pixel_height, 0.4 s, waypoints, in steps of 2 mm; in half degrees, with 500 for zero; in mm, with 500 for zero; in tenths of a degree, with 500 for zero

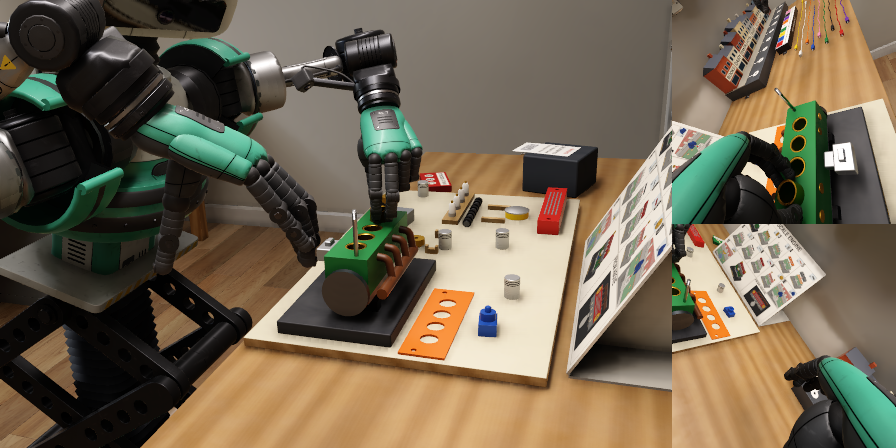R -99 229 583, 1 100 0, 99 -1 16, 96, tips 15 -12 123, 21 106 124, 4 106 125, -13 107 122, -28 104 102. L 42 326 970, -1 100 0, -16 0 99, 24, tips 15 -27 124, 24 -66 125, 6 -66 126, -10 -43 56, -22 -41 51. Base. Camera 1256, -2 34 94, 100 6 0

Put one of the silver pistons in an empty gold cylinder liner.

R233252514 L381175489500499500511t500505500i500494500m500493500r500503507l501502504 B500500500
